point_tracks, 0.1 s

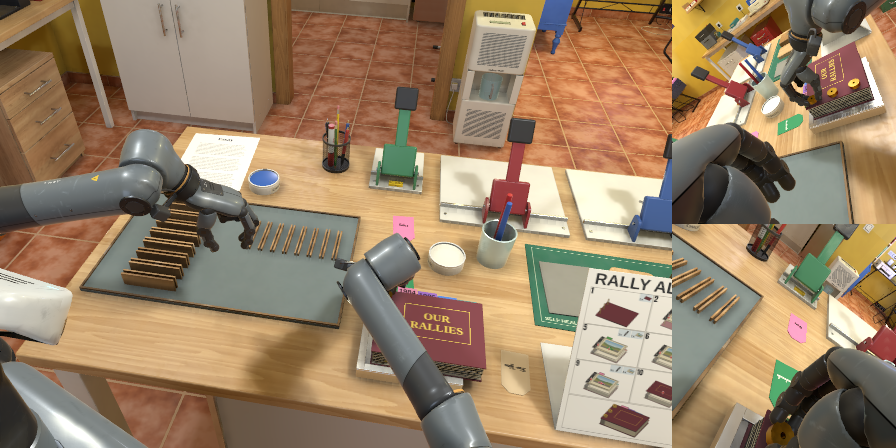R 100 139 1030, -4 76 65, 28 -61 74, 16, tips 17 30 123, 25 62 124, 6 63 125, -14 42 57. L -196 33 939, -3 75 66, -94 20 -27, 37, tips 16 -20 123, 26 -74 125, 6 -73 124, -13 -40 66. Base. Camera 870, 3 -76 -65
0: (391.1, 248.3, 0.953)
1: (382.8, 298.3, 1.017)
2: (386.5, 285.7, 1.043)
3: (0.017, 0.030, 0.123)
4: (0.025, 0.062, 0.124)
5: (0.006, 0.063, 0.125)
6: (-0.014, 0.042, 0.057)
10: (220.5, 189.1, 0.860)
11: (212.6, 244.2, 0.932)
12: (243.5, 237.8, 0.947)
13: (0.016, -0.020, 0.123)
14: (0.026, -0.074, 0.125)
15: (0.006, -0.073, 0.124)
16: (-0.013, -0.040, 0.066)
base: (0.000, 0.000, 0.000)

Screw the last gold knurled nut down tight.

0: (390.5, 248.3, 0.954)
1: (381.0, 294.6, 1.026)
2: (387.8, 289.2, 1.037)
3: (0.018, 0.043, 0.119)
4: (0.025, 0.056, 0.123)
5: (0.006, 0.055, 0.122)
6: (-0.013, 0.042, 0.057)
10: (220.3, 189.2, 0.859)
11: (212.4, 244.3, 0.931)
12: (243.3, 237.9, 0.946)
13: (0.017, -0.020, 0.123)
14: (0.026, -0.073, 0.125)
15: (0.006, -0.073, 0.125)
16: (-0.013, -0.041, 0.066)
